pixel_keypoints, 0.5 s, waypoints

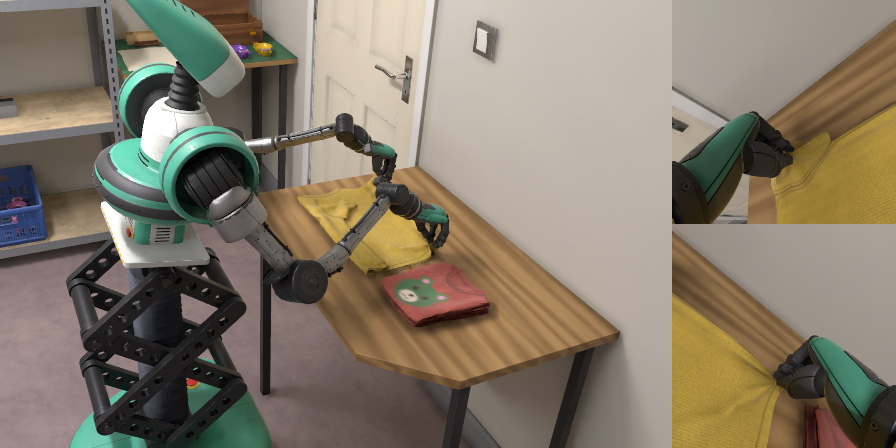R 245 40 1899, 14 80 58, 89 -36 29, 0, tips 14 45 124, 22 50 126, 2 51 126, -12 47 122, -27 49 109. L 142 -129 2128, 9 81 58, -90 32 -30, 0, tips 14 -40 124, 22 -51 126, 3 -50 126, -12 -47 122, -27 -49 109. Base. Camera 1799, 5 -86 -51

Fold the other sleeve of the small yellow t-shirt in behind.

R580466492584523495591517494t508539475i496474486m503486493r500500500l500500500 L524371480529426483535422482t508457474i495528485m502513492r500500500l500500500
